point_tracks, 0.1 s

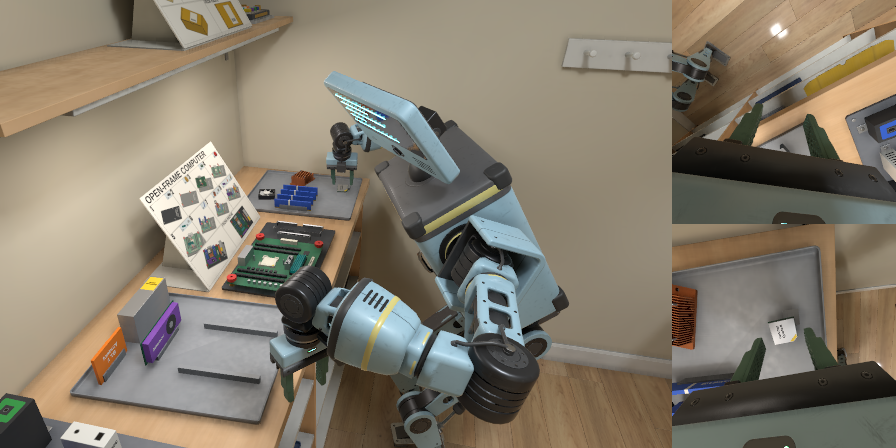R 25 -163 1777, 3 70 71, 100 5 -8, 55. L -56 292 846, -2 87 49, -82 27 -51, 58. Base. Camera 786, 2 -87 -50
0: (341.1, 154.7, 1.691)
1: (331.8, 179.7, 1.780)
2: (351.5, 180.4, 1.774)
10: (303.5, 334.4, 0.787)
11: (285.6, 393.9, 0.827)
12: (322.1, 375.0, 0.866)
base: (0.000, 0.000, 0.000)

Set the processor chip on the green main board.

0: (340.9, 157.0, 1.699)
1: (331.8, 181.8, 1.787)
2: (351.3, 182.6, 1.781)
10: (303.4, 334.3, 0.787)
11: (285.5, 393.8, 0.827)
12: (322.0, 374.9, 0.866)
